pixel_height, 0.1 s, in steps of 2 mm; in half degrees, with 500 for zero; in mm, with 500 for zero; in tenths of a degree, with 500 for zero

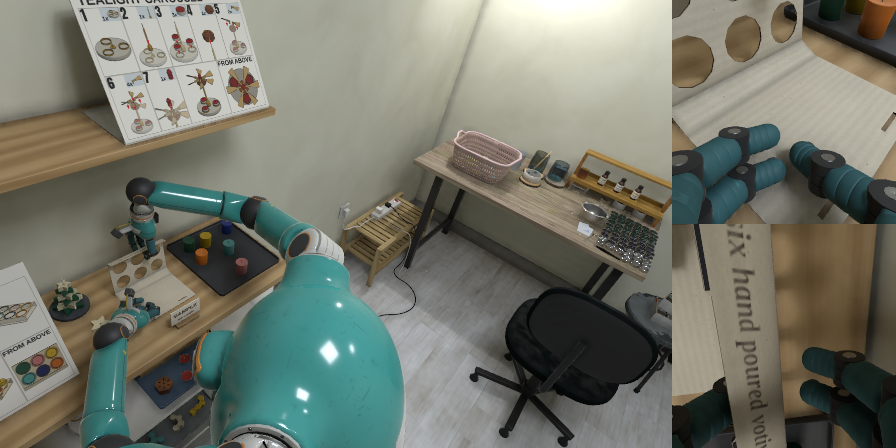R -412 907 937, -10 99 10, -77 -14 62, 19, tips 0 -18 145, 12 19 146, -12 17 147. L -372 984 805, -4 51 86, 100 -1 5, 3, tips 0 12 145, 12 -11 147, -12 -6 145. Base. Camera 1807, 11 60 79, 98 -17 0

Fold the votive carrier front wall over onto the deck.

R140248450500500500491t500505500i500495500m500496500 L140302409499500500505t500500500i500500501m500490504 B500500500
